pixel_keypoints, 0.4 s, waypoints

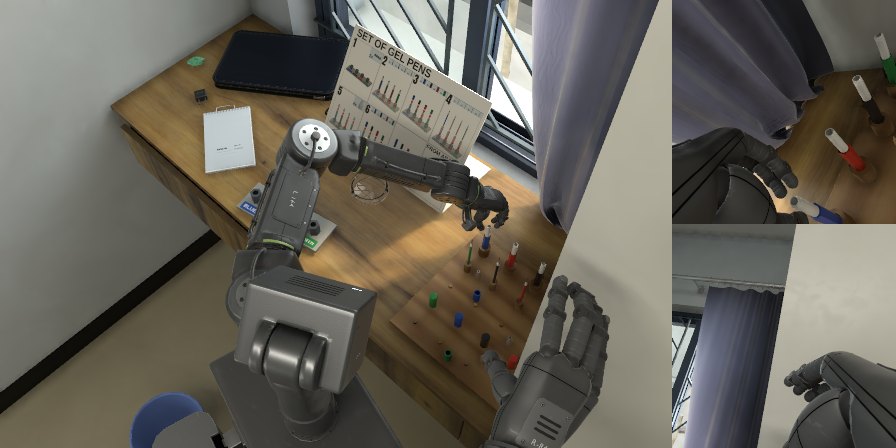R 168 89 563, 13 -50 85, 51 -70 -49, 81, tips 13 -10 103, 18 89 104, 3 90 105, -11 90 102, -24 88 86. L 330 1 1383, 8 57 82, -94 31 -12, 19, tips 13 -23 104, 20 -55 105, 5 -55 105, -8 -34 56, -18 -33 50. Base. Camera 2165, -8 -57 -82

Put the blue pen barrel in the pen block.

R709807500t500500500 L657459516640513515659504515t500500500i500500500m500500500r500499500l501500500 B500500500
